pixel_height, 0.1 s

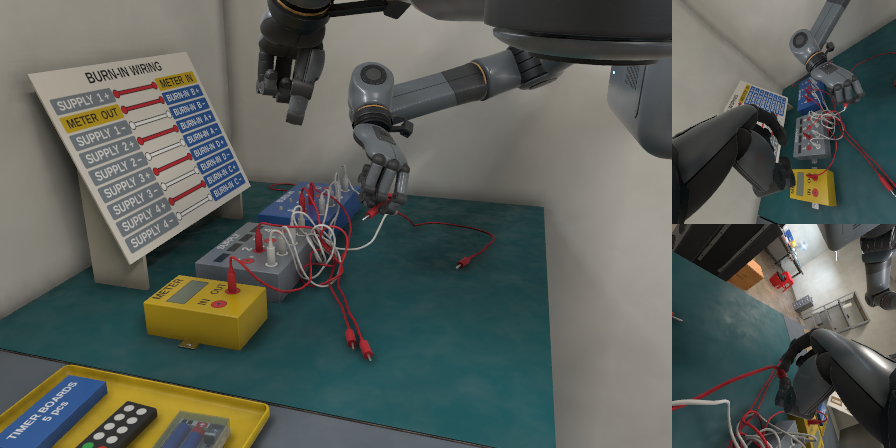R 58 306 875, -29 92 -27, 41 -13 -90, 0, tips 17 35 107, 25 57 109, 6 45 63, -13 42 57. L -54 131 706, -16 99 5, 21 9 -97, 7, tips 17 -30 108, 25 -63 109, 6 -44 75, -13 -40 66. Base. Camera 424, 0 35 94, 100 0 0

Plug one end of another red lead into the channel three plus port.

R363206125504517492501t502509496i499489494m500500500r500499501 L290119293500500500501t500500500i500500500m500500500r500500500 B500500500
